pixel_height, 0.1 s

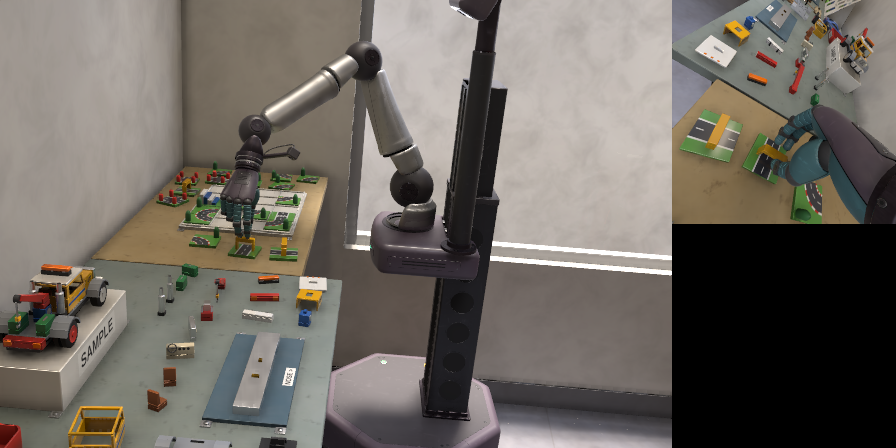R -172 566 1486, 1 100 0, -16 0 -99, 20, tips 15 30 125, 24 64 125, 6 64 126, -10 40 66, -21 39 60. Base. Camera 623, 2 34 94, 100 -6 0

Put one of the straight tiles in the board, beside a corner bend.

R244231054499500500501t500500500i500500500m500501500r500500499l500500500 B500500500
